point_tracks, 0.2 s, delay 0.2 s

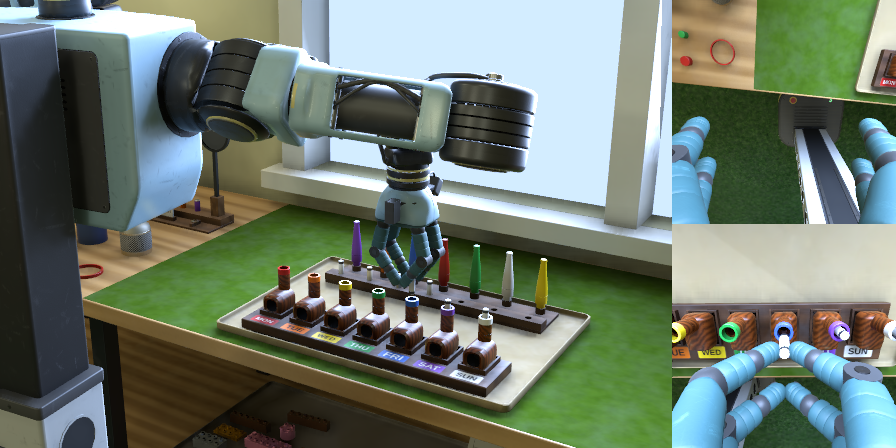R 101 72 1374, 0 94 33, 84 18 -51, 5, tips 19 -10 131, 19 11 131, -19 8 129, -19 -6 129. L -357 -154 1514, 0 94 33, 89 15 -43, 112, tips 19 66 131, 19 -66 131, -19 -66 131, -19 66 131. Base. Camera 1439, -1 -94 -33
0: (406.8, 193.1, 1.334)
1: (397.6, 271.2, 1.380)
2: (412.7, 274.7, 1.367)
3: (0.019, -0.010, 0.131)
4: (0.019, 0.011, 0.131)
5: (-0.019, 0.008, 0.129)
6: (-0.019, -0.006, 0.129)
10: (102.6, 49.4, 1.474)
11: (142.4, 130.0, 1.485)
12: (76.8, 121.4, 1.542)
13: (0.019, 0.066, 0.131)
14: (0.019, -0.066, 0.131)
15: (-0.019, -0.066, 0.131)
16: (-0.019, 0.066, 0.131)
base: (0.000, 0.000, 0.000)

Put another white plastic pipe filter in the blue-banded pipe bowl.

0: (406.6, 195.8, 1.337)
1: (399.2, 274.2, 1.381)
2: (411.4, 277.0, 1.371)
3: (0.019, -0.006, 0.130)
4: (0.019, 0.004, 0.129)
5: (-0.019, 0.006, 0.129)
6: (-0.019, -0.004, 0.128)
10: (102.3, 49.4, 1.474)
11: (142.2, 129.9, 1.485)
12: (76.6, 121.5, 1.542)
